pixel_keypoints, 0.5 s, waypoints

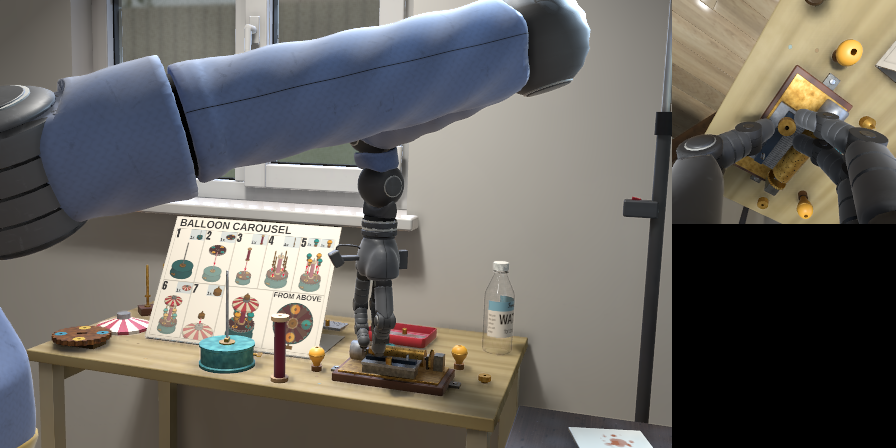R 67 195 1307, -3 99 14, -19 -14 97, 20, tips 0 -22 177, 15 21 178, -15 21 177. Camera 446, 2 -99 -14

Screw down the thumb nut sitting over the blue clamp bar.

R542565502552672509527666494t500500500i500500500m500500501
